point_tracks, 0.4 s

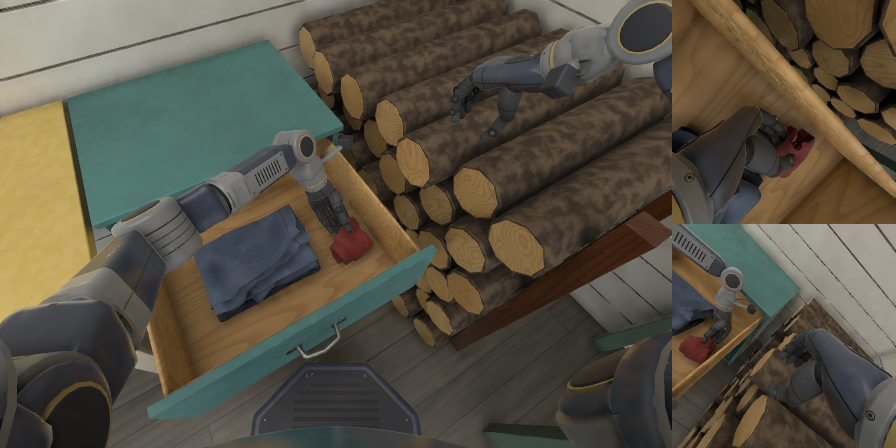R 233 -170 524, -5 48 87, -65 -68 34, 43, tips 15 18 125, 21 76 125, 4 76 126, -12 77 121, -28 78 109. L 29 6 755, 49 87 8, 1 8 -100, 21, tips 15 -29 124, 21 -65 125, 4 -64 126, -13 -65 121, -28 -67 109. Base. Head 0 58. Camera 1312, 0 -53 -85
0: (509.9, 55.5, 0.419)
1: (486.7, 133.9, 0.513)
2: (456.9, 112.6, 0.535)
3: (0.015, 0.018, 0.125)
4: (0.021, 0.076, 0.125)
5: (0.004, 0.076, 0.126)
6: (-0.012, 0.077, 0.121)
7: (-0.028, 0.078, 0.109)
10: (322.8, 182.6, 0.745)
11: (347.3, 226.3, 0.734)
12: (346.6, 224.8, 0.775)
13: (0.015, -0.029, 0.124)
14: (0.021, -0.065, 0.125)
15: (0.004, -0.064, 0.126)
16: (-0.013, -0.065, 0.121)
17: (-0.028, -0.067, 0.109)
base: (0.000, 0.000, 0.000)
head: (0.000, 1.012)

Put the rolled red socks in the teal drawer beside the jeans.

0: (509.9, 55.5, 0.419)
1: (486.8, 133.9, 0.513)
2: (456.8, 112.6, 0.535)
10: (318.5, 177.5, 0.750)
11: (342.7, 221.0, 0.740)
12: (342.2, 219.4, 0.782)
13: (0.015, -0.028, 0.124)
14: (0.021, -0.066, 0.125)
15: (0.004, -0.065, 0.126)
16: (-0.013, -0.066, 0.121)
17: (-0.027, -0.067, 0.109)
head: (-0.002, 1.011)
